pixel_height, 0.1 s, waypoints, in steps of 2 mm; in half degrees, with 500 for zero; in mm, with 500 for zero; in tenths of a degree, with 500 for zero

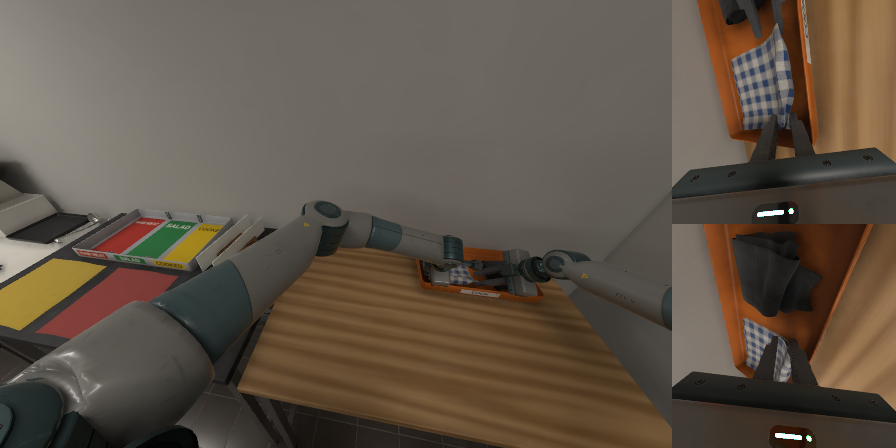R 497 615 521, -26 81 52, -15 50 -85, 22. L 345 620 546, 22 86 46, -14 50 -85, 22. Base. Camera 1470, 0 59 81, 100 0 0

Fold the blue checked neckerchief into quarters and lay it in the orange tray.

R479277429502500500500 L432273427501500500500 B500500500
